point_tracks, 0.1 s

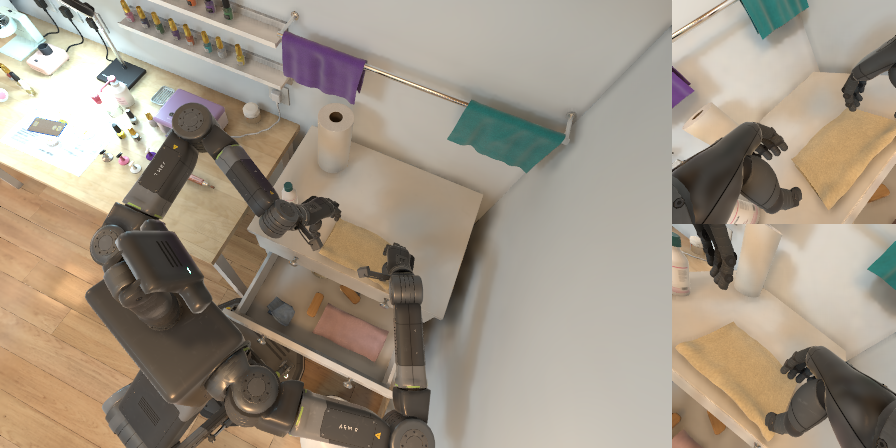R 142 121 1036, -16 34 93, 27 -89 37, 60, tips 15 9 125, 21 85 126, 4 84 126, -12 84 122, -28 87 109. L -27 4 1019, 12 41 91, -69 69 -22, 56, tips 15 -11 124, 21 -82 125, 4 -82 125, -13 -83 122, -28 -85 109. Base. Camera 1397, 5 -41 -91
0: (397.2, 253.8, 0.925)
1: (380.8, 277.2, 1.021)
2: (386.8, 251.7, 1.051)
3: (0.015, 0.009, 0.125)
4: (0.021, 0.085, 0.126)
5: (0.004, 0.084, 0.126)
6: (-0.012, 0.084, 0.122)
7: (-0.028, 0.087, 0.109)
10: (318.6, 205.6, 0.911)
11: (316.2, 233.7, 1.011)
12: (334.6, 215.4, 1.028)
13: (0.015, -0.011, 0.124)
14: (0.021, -0.082, 0.125)
15: (0.004, -0.082, 0.125)
16: (-0.013, -0.083, 0.122)
17: (-0.028, -0.085, 0.109)
base: (0.000, 0.000, 0.000)

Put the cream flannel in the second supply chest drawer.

0: (396.4, 249.6, 0.930)
1: (382.2, 275.3, 1.024)
2: (383.5, 248.1, 1.055)
3: (0.015, 0.007, 0.125)
4: (0.021, 0.087, 0.126)
5: (0.004, 0.086, 0.126)
6: (-0.012, 0.086, 0.122)
7: (-0.028, 0.086, 0.109)
10: (310.1, 197.3, 0.888)
11: (308.7, 225.7, 0.991)
12: (329.0, 208.1, 1.003)
